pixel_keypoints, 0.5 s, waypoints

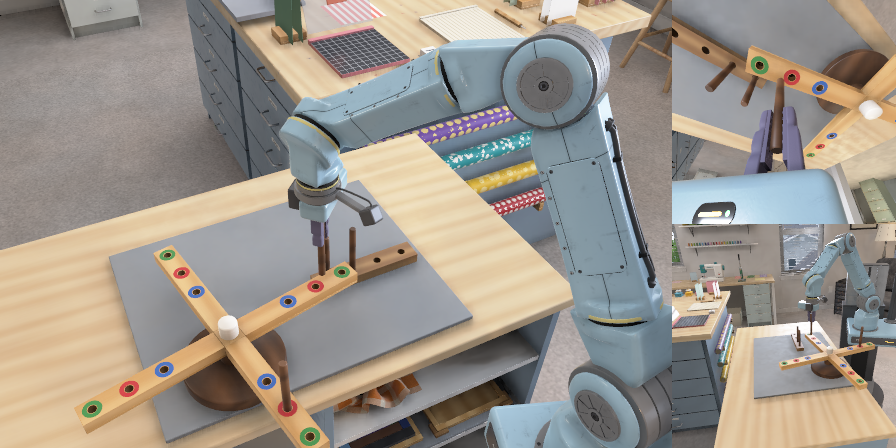R -26 20 1011, 1 75 66, -33 62 -71, 10. Base. Camera 882, -1 -75 -66

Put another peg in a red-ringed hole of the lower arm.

R476430497481515494476528501 B500500500
